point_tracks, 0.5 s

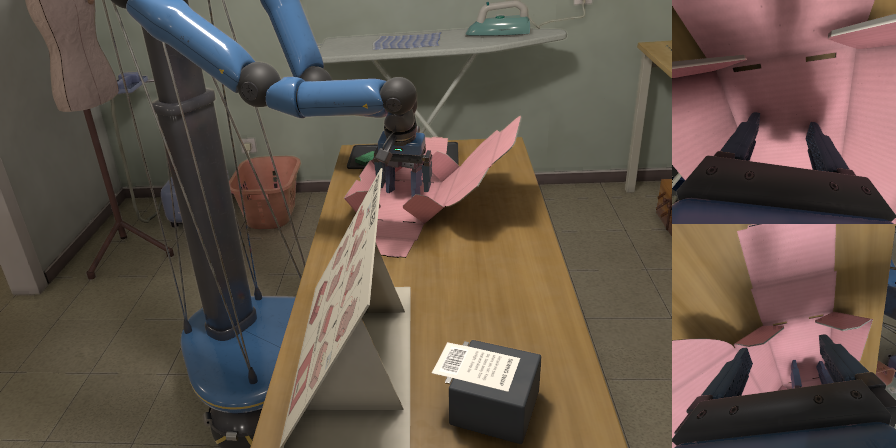R 155 -94 1479, 12 75 65, -95 -11 31, 94. L 171 -87 1666, 6 90 43, 79 22 -57, 66. Base. Camera 749, -10 -87 -48
0: (400.2, 137.1, 1.401)
1: (428.2, 183.6, 1.461)
2: (379.0, 179.2, 1.496)
10: (401.3, 144.3, 1.615)
11: (416.5, 192.3, 1.642)
12: (388.0, 185.9, 1.691)
base: (0.000, 0.000, 0.000)

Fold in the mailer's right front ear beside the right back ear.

0: (400.6, 147.1, 1.411)
1: (422.9, 194.1, 1.479)
2: (374.2, 185.5, 1.506)
10: (401.7, 149.2, 1.624)
11: (416.5, 197.1, 1.651)
12: (387.9, 190.4, 1.700)
